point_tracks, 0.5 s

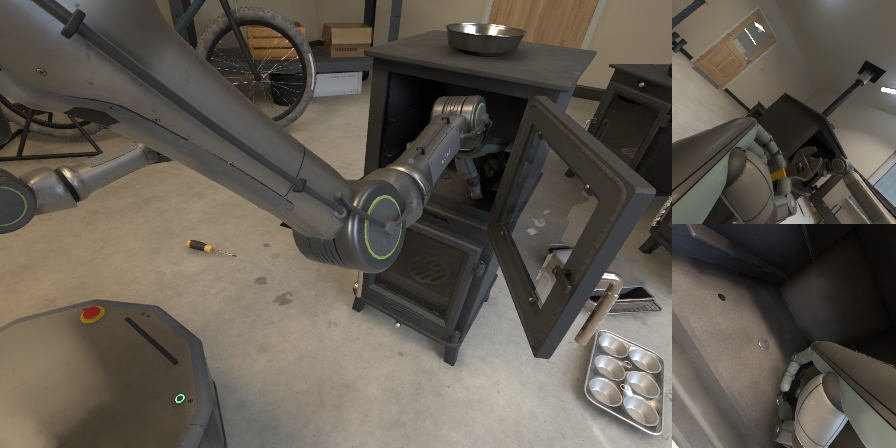R 319 -70 812, 37 81 46, 40 -59 71, 6, tips 17 38 128, 26 71 131, 8 53 83, -12 49 75, -26 48 67. L -159 -193 800, 81 37 -46, -58 60 -55, 4, tips 19 -39 128, 22 -68 131, 8 -53 74, -12 -52 66, -26 -50 60. Camera 921, 3 -81 -59
0: (467.2, 142.8, 0.756)
1: (477.3, 194.7, 0.803)
2: (478.7, 188.7, 0.821)
3: (0.017, 0.038, 0.128)
4: (0.026, 0.071, 0.131)
5: (0.008, 0.053, 0.083)
6: (-0.012, 0.049, 0.075)
7: (-0.026, 0.048, 0.067)
10: (225.9, 122.0, 0.855)
11: (258.8, 137.9, 0.793)
12: (266.4, 132.8, 0.806)
13: (0.019, -0.039, 0.128)
14: (0.022, -0.068, 0.131)
15: (0.008, -0.053, 0.074)
16: (-0.012, -0.052, 0.066)
17: (-0.026, -0.050, 0.060)

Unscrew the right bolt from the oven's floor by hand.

0: (467.3, 142.7, 0.756)
1: (477.6, 194.1, 0.804)
2: (478.7, 189.4, 0.819)
3: (0.022, 0.050, 0.125)
4: (0.023, 0.059, 0.127)
5: (0.008, 0.053, 0.082)
7: (-0.025, 0.048, 0.067)
10: (225.9, 122.0, 0.854)
11: (259.5, 137.3, 0.794)
12: (265.8, 133.1, 0.805)
13: (0.024, -0.062, 0.115)
14: (0.027, -0.045, 0.113)
15: (0.008, -0.053, 0.075)
17: (-0.025, -0.049, 0.061)
